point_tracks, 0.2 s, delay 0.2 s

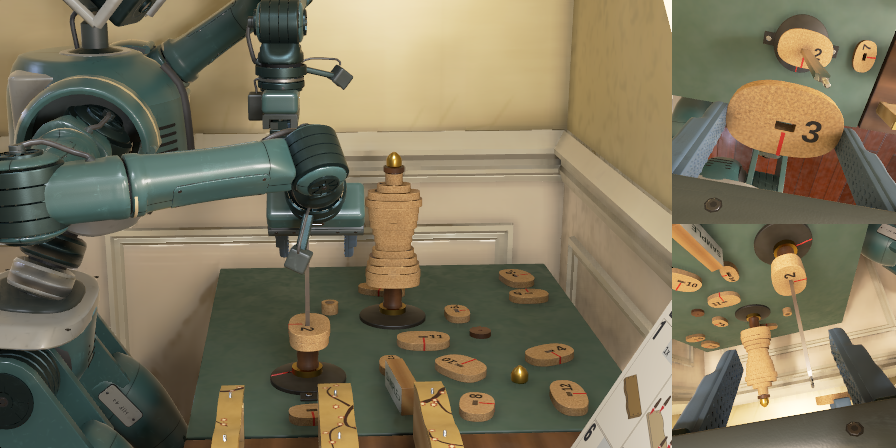R -24 27 1350, -1 46 89, -100 1 -1, 68. L -74 -70 1524, 0 96 27, 1 27 -96, 85. Base. Camera 644, 0 -96 -27
0: (314.6, 198.6, 1.244)
1: (351.3, 244.7, 1.351)
2: (279.7, 245.3, 1.350)
10: (280.3, 86.8, 1.492)
11: (280.0, 181.6, 1.473)
12: (283.1, 164.5, 1.575)
base: (0.000, 0.000, 0.000)

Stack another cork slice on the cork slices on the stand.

0: (314.7, 198.6, 1.244)
1: (351.3, 244.9, 1.351)
2: (279.7, 245.3, 1.350)
10: (291.2, 89.6, 1.479)
11: (291.0, 185.0, 1.462)
12: (293.7, 168.0, 1.561)
